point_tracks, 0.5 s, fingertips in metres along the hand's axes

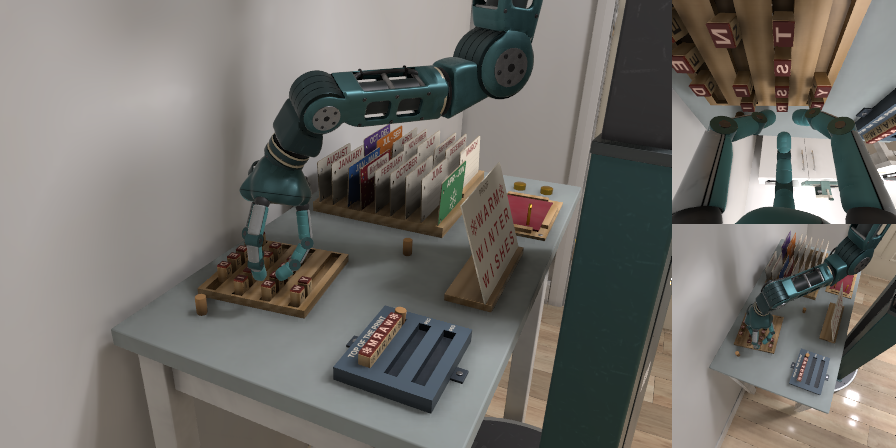R -97 63 837, -12 99 5, 65 12 -75, 24, tips 0 -20 152, 18 10 153, -18 10 153. Base. Camera 472, -1 -90 -43
0: (276.2, 182.8, 0.832)
1: (257.5, 264.6, 0.854)
2: (275.2, 270.0, 0.821)
3 thumb: (0.000, -0.020, 0.152)
4 index: (0.018, 0.010, 0.153)
5 middle: (-0.018, 0.010, 0.153)
base: (0.000, 0.000, 0.000)

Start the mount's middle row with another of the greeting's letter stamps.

0: (275.1, 183.5, 0.832)
1: (255.7, 264.9, 0.855)
2: (273.0, 270.6, 0.821)
3 thumb: (0.000, -0.021, 0.152)
5 middle: (-0.018, 0.011, 0.152)
